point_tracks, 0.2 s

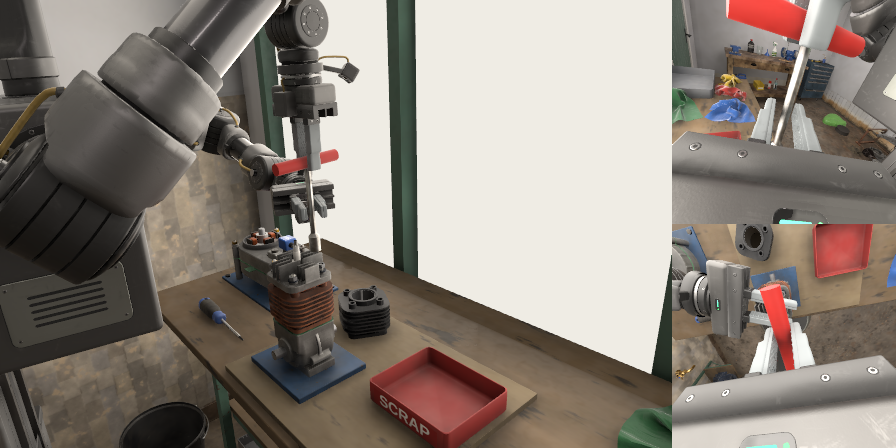R -44 -101 794, 7 94 32, 63 21 -75, 19. L -38 -21 815, 24 30 -92, -97 14 -21, 22. Base. Camera 565, -6 -94 -32
0: (300.8, 84.0, 0.755)
1: (300.6, 159.4, 0.809)
2: (314.7, 162.1, 0.780)
10: (299.3, 193.1, 0.925)
11: (299.3, 212.2, 0.810)
12: (324.3, 208.7, 0.819)
base: (0.000, 0.000, 0.000)

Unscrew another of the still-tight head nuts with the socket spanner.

0: (286.9, 83.5, 0.741)
1: (293.0, 160.6, 0.788)
2: (295.7, 162.9, 0.770)
10: (288.6, 195.8, 0.912)
11: (287.1, 215.7, 0.797)
12: (312.6, 212.1, 0.806)
